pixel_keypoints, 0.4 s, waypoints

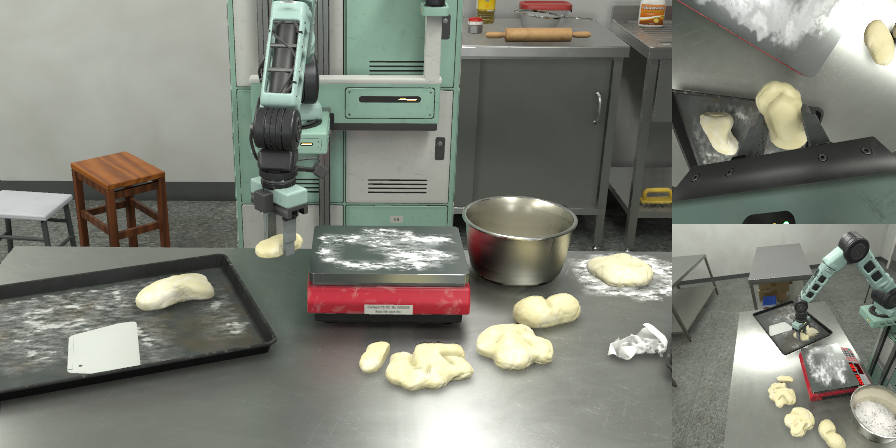R -104 38 1721, 0 92 38, 65 29 -70, 44. Camera 1661, 0 -92 -38

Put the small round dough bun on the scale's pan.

R490407524479490522501502527
